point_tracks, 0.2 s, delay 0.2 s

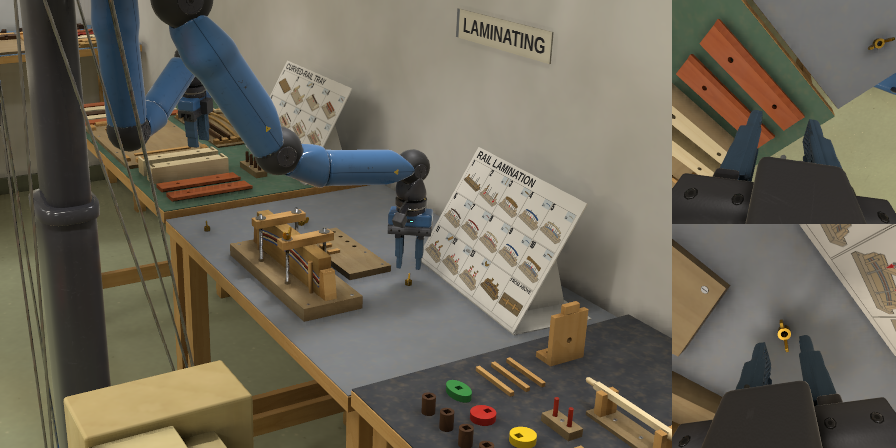R 163 85 2222, -1 93 36, 99 7 -15, 32. L -362 -224 2617, 3 90 44, -40 42 -82, 44. Base. Camera 935, 1 -93 -36
0: (409.8, 210.7, 2.179)
1: (396.5, 260.2, 2.226)
2: (419.5, 261.9, 2.218)
10: (193.1, 94.6, 2.564)
11: (191.2, 142.3, 2.591)
12: (203.7, 133.8, 2.644)
base: (0.000, 0.000, 0.000)

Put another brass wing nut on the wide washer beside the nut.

0: (409.5, 225.5, 2.192)
1: (396.2, 274.4, 2.239)
2: (419.2, 276.1, 2.231)
